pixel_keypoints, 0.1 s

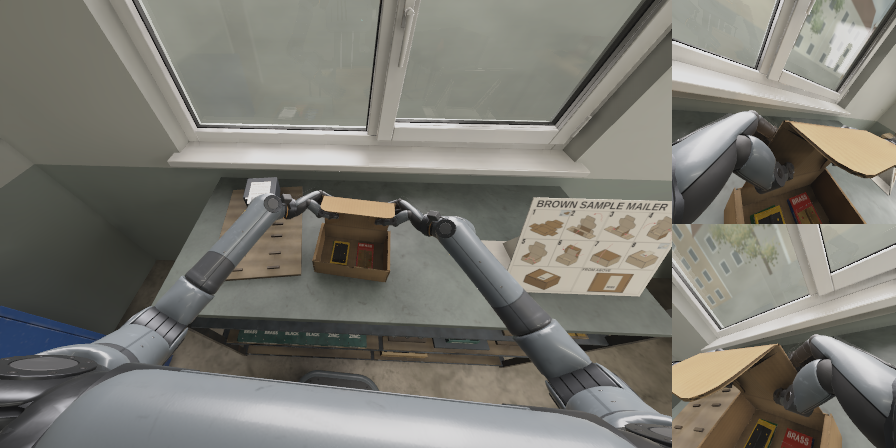R 133 -18 697, -88 28 38, 1 -79 61, 4, tips 16 35 123, 24 56 124, 6 56 123, -13 56 121. L 0 -33 705, 85 49 21, -28 75 -59, 6, tips 17 -38 121, 25 -59 123, 6 -60 123, -15 -69 120. Base. Head 5 52. Camera 1544, 0 -62 -79

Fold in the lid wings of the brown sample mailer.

R579474508542495512541490503t499511496i500494498m500497499r500499500 L466452503498484507500479499t500495499i499508497m500504500r500500500
